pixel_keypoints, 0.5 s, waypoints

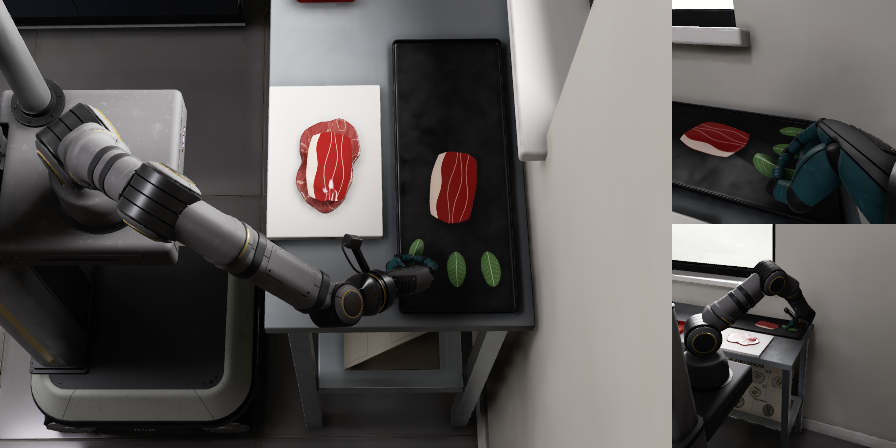R 126 55 1767, 11 -34 94, 99 13 -7, 0, tips 16 30 91, 16 41 91, 5 38 53. Base. Camera 1707, -2 -38 -93

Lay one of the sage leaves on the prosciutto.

R508452526506414524518416524t500510495i502491494m500500500 B500500500
